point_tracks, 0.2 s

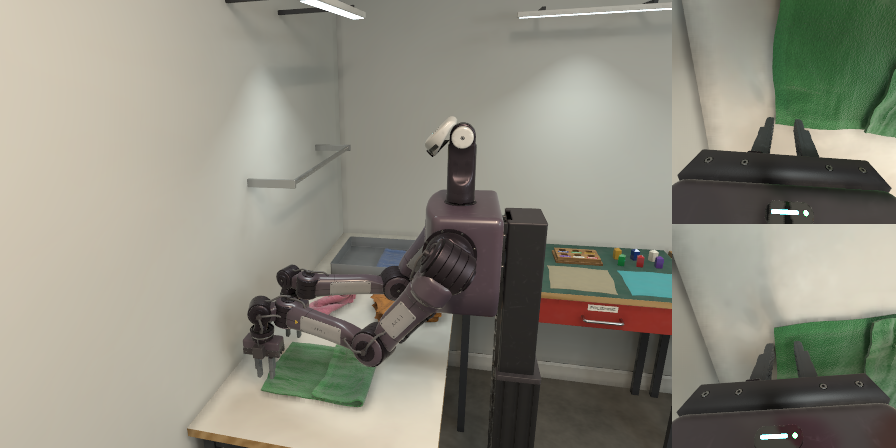R -144 371 1659, 4 95 31, 97 4 -25, 28. L -207 443 1447, 4 95 31, 97 4 -26, 28. Base. Camera 1713, -4 -95 -31
0: (290.2, 300.1, 1.622)
1: (286.0, 331.2, 1.665)
2: (299.3, 332.6, 1.653)
10: (261.9, 336.7, 1.410)
11: (272.9, 373.2, 1.440)
12: (257.8, 371.2, 1.453)
base: (0.000, 0.000, 0.000)

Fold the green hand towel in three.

0: (290.6, 300.0, 1.621)
1: (286.3, 331.1, 1.664)
2: (299.7, 332.5, 1.652)
10: (262.3, 336.5, 1.409)
11: (273.2, 373.1, 1.440)
12: (258.2, 371.1, 1.452)
